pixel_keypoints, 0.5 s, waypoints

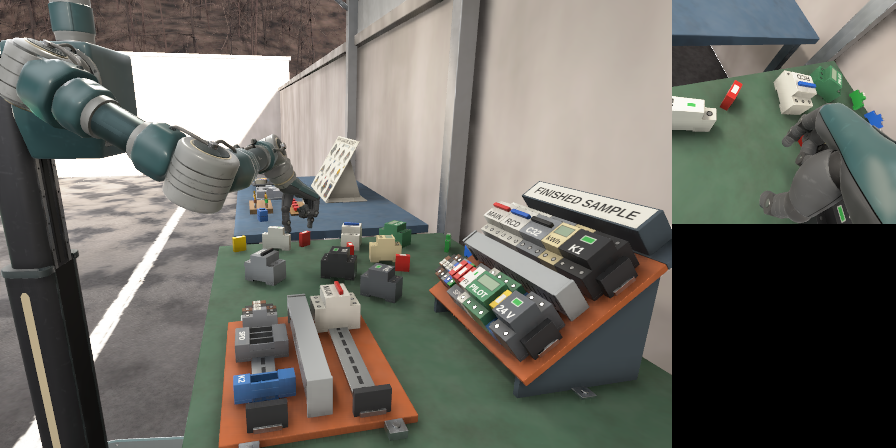R -96 4 1078, -1 97 26, 71 -17 68, 37, tips 15 11 124, 15 82 126, 6 44 74, -10 40 66, -21 39 60. Base. Camera 390, 0 -96 -27

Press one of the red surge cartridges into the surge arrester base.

R466426618461489618472484613t500501500i500500500m500500500l500500500 B500500500
